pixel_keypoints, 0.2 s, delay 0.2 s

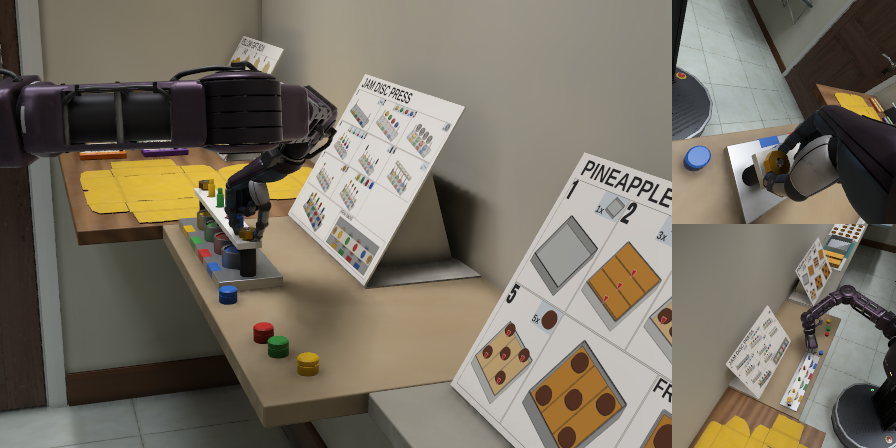R -128 8 1346, -2 96 27, -84 -16 52, 14, tips 13 21 104, 13 58 106, 6 37 62, -9 34 55, -18 33 50. Base. Camera 463, 1 -96 -27

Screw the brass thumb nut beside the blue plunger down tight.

R411386500417508502407505498t504535484i507462480m500500495r500500496l501500497 B500500500
